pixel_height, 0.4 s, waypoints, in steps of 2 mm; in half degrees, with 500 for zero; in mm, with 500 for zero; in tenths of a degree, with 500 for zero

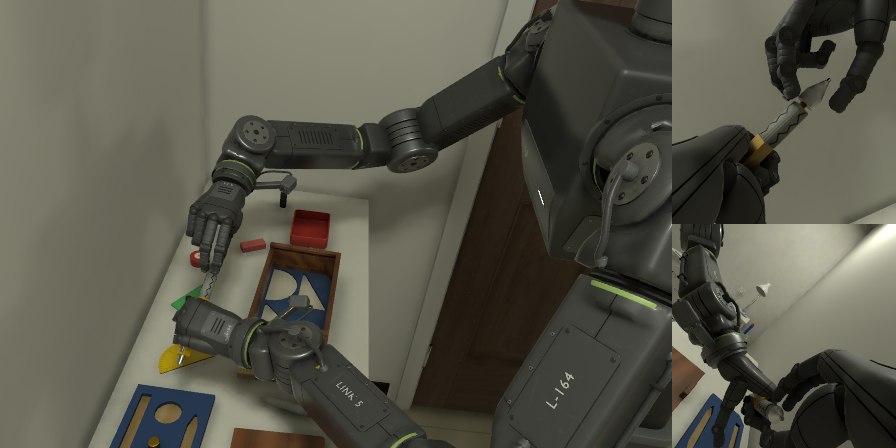R -110 525 621, -14 86 -49, -11 -51 -85, 25, tips 13 21 104, 20 58 105, 5 58 105, -8 34 54, -18 33 48. L -141 603 583, -47 69 55, 83 56 0, 17, tips -11 -5 100, 17 -35 53, 4 -35 55, -8 -32 46, -18 -31 47. Base. Camera 1516, 7 57 82, 99 -12 0

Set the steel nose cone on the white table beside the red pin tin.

R214263495462566409501t500500500i500500500m500500500r500500501l500500501 L188319457500500500501t500501500i500499499m500499499r500499501l500497497 B500500500
